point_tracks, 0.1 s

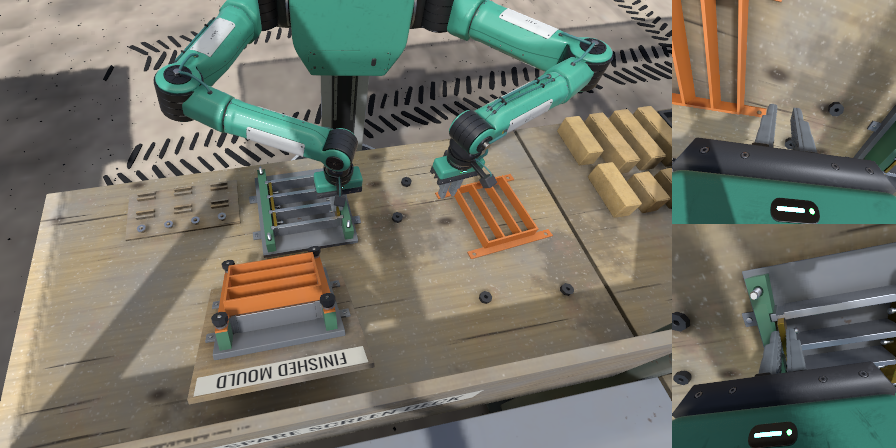R 3 -49 1076, -2 54 84, -98 16 -13, 7. L 284 -82 1051, -2 54 84, -95 25 -18, 19. Base. Camera 953, 1 -54 -84
0: (337.2, 174.9, 0.975)
1: (341.1, 203.6, 1.078)
2: (330.9, 205.2, 1.074)
10: (459.2, 159.1, 0.950)
11: (439.6, 192.4, 1.047)
12: (453.4, 188.9, 1.054)
base: (0.000, 0.000, 0.000)

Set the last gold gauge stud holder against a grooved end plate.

0: (336.9, 176.6, 0.980)
1: (339.6, 205.2, 1.082)
2: (332.0, 206.4, 1.080)
10: (459.1, 159.3, 0.950)
11: (439.5, 192.6, 1.048)
12: (453.3, 189.0, 1.055)
